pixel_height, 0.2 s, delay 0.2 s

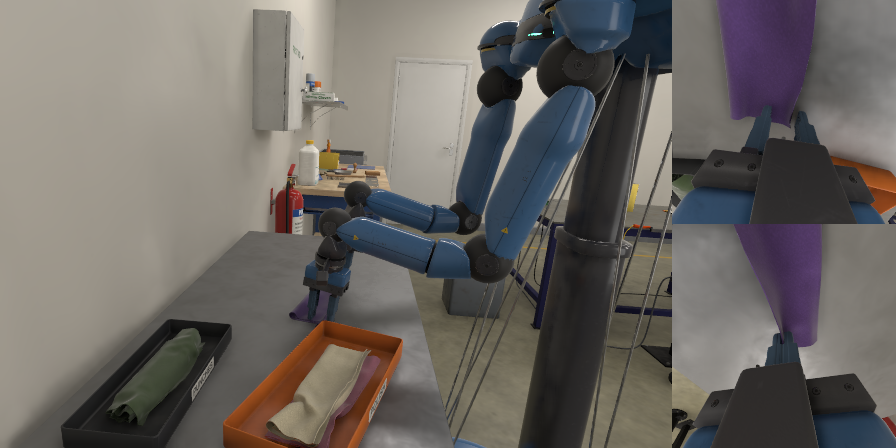R 45 422 1133, -11 99 3, -96 -12 26, 3. L -10 450 906, -10 99 4, 94 10 -33, 35. Base. Camera 469, 1 24 97, 100 -5 0

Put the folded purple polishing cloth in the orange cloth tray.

R343270047500500500502 L320317013 B500500500
